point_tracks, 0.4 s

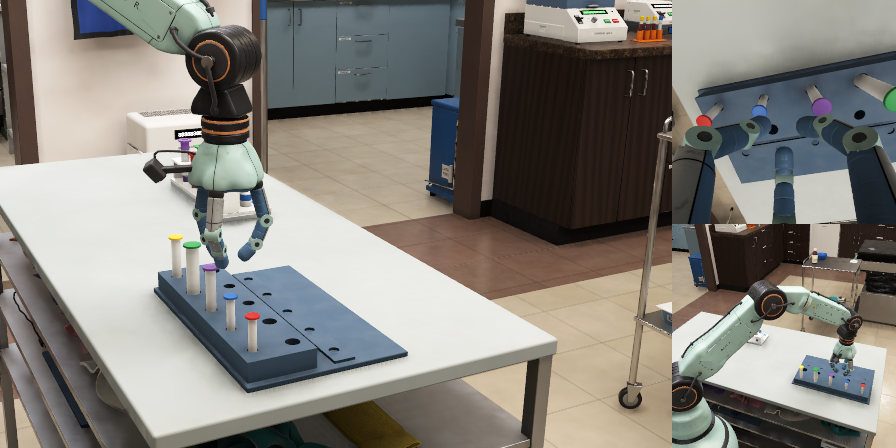R -141 36 1205, -2 95 31, 21 -30 93, 27, tips 0 -22 147, 18 11 146, -18 11 147. Base. Camera 540, 2 -95 -31
0: (225.0, 161.0, 1.167)
1: (220.6, 256.7, 1.183)
2: (232.3, 244.8, 1.227)
3: (0.000, -0.022, 0.147)
4: (0.018, 0.011, 0.146)
5: (-0.018, 0.011, 0.147)
base: (0.000, 0.000, 0.000)

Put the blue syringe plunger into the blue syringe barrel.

0: (226.5, 183.2, 1.147)
1: (222.3, 280.3, 1.163)
2: (234.1, 267.5, 1.206)
4: (0.018, 0.011, 0.147)
